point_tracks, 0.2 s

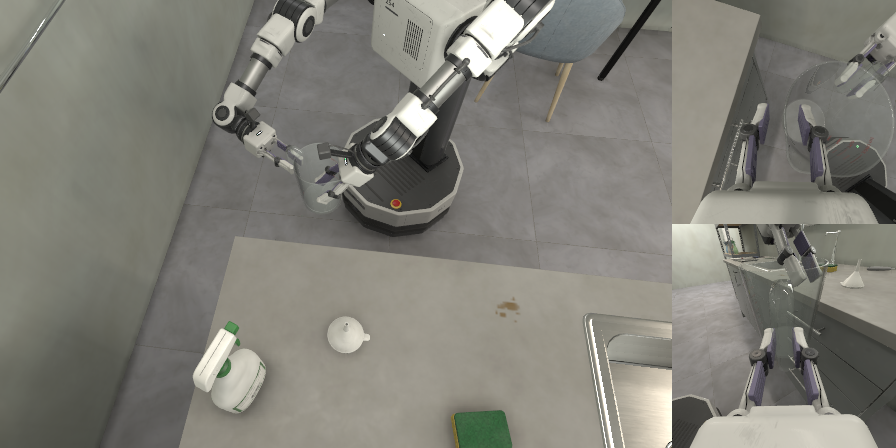R -106 -152 1030, 79 57 -22, -61 70 -38, 20. L -28 -78 935, -63 40 67, -11 -90 43, 37. Camera 1159, 0 -48 -88
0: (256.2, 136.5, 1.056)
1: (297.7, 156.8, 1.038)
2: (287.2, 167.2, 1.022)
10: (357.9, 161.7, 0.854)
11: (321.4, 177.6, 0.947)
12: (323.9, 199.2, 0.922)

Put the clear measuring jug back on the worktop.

0: (256.2, 136.5, 1.056)
1: (295.1, 159.2, 1.034)
2: (289.8, 164.5, 1.026)
10: (358.1, 161.6, 0.854)
11: (322.2, 184.0, 0.939)
12: (323.2, 192.5, 0.930)
